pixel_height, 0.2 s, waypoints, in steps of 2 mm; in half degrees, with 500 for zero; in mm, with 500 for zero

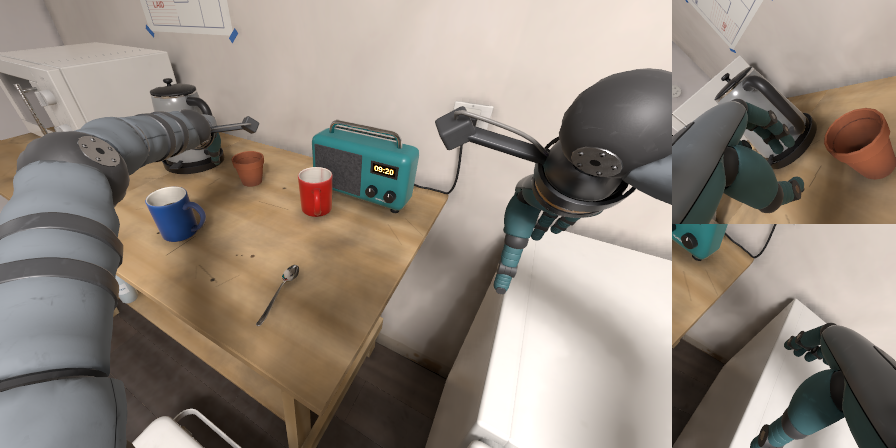R 218 261 282, 0 100 0, 52 0 85, 96, tips 15 -12 123, 21 106 124, 4 106 125, -13 107 122, -28 104 102. L -293 309 690, -15 88 45, 28 47 -83, 34, tips 15 -22 124, 24 -71 126, 7 -71 125, -10 -40 66, -21 -39 60. Camera 1293, 0 61 79, 100 0 0

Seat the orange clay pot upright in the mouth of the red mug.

R508251516500500500500 L214150492501500500499t500500500i500501500m500500500r500500499l501500500
